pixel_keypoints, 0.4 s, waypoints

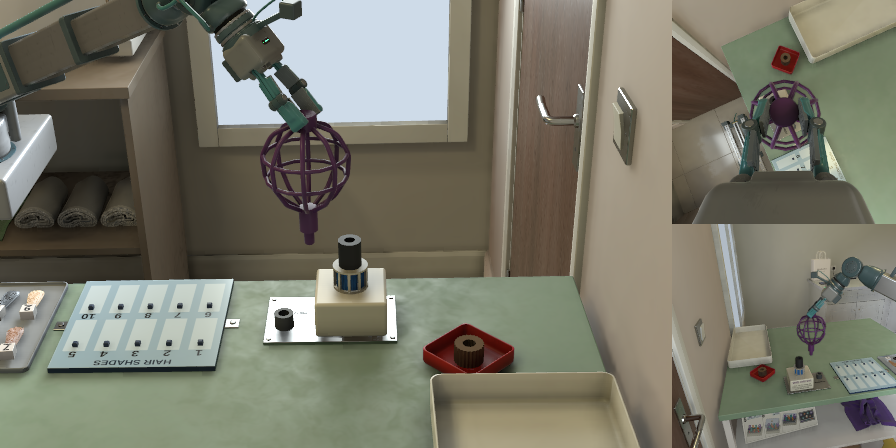R -47 -156 1460, 62 78 11, -40 44 -80, 36. Camera 899, -3 -88 -47

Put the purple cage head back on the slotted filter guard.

R454219503510315493504323513
